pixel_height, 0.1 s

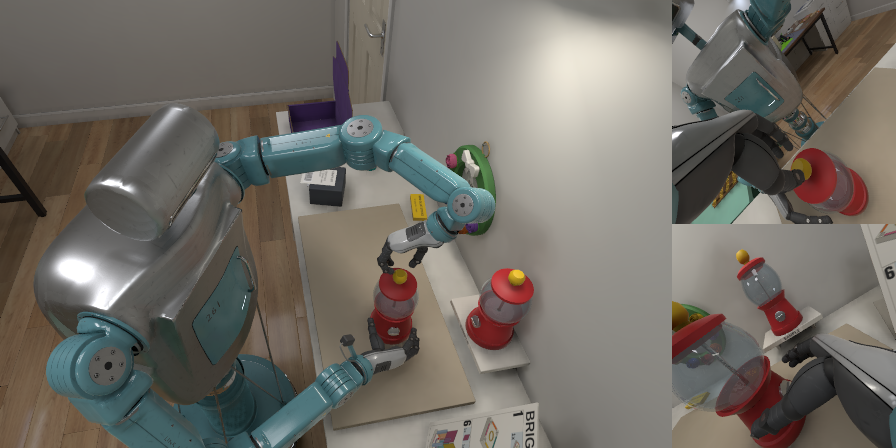R 139 957 511, 17 31 94, 97 13 -22, 93, tips 16 -7 124, 22 99 126, 5 103 126. L 146 767 565, 0 100 -1, 100 0 5, 32, tips 18 -23 124, 24 -68 125, 3 -71 126. Base. Camera 1051, 0 75 67, 100 0 0

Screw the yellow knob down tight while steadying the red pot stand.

R390339118500500500503t499496498i499506499m499503499 L397253322500500500526t498513500i498485500m501486499 B500500500
